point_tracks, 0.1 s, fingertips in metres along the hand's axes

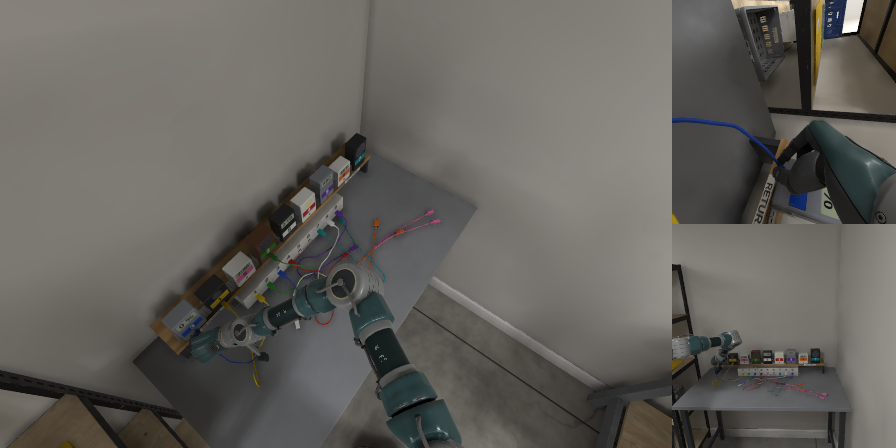R -385 338 979, -54 -2 84, -67 62 -41, 0, tips 16 37 124, 17 53 126, 6 45 63, -10 42 56, -22 42 51. Base. Camera 1119, 0 -55 -83
0: (212.2, 353.6, 0.878)
1: (205.7, 336.7, 0.983)
2: (199.9, 341.9, 0.975)
3 thumb: (0.016, 0.037, 0.124)
4 index: (0.017, 0.053, 0.126)
5 middle: (0.006, 0.045, 0.063)
6 ring: (-0.010, 0.042, 0.056)
7 little: (-0.022, 0.042, 0.051)
base: (0.000, 0.000, 0.000)

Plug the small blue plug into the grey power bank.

0: (213.2, 350.0, 0.878)
1: (205.5, 334.9, 0.982)
2: (200.0, 340.3, 0.973)
3 thumb: (0.017, 0.055, 0.118)
4 index: (0.020, 0.036, 0.118)
5 middle: (0.006, 0.045, 0.064)
6 ring: (-0.011, 0.043, 0.056)
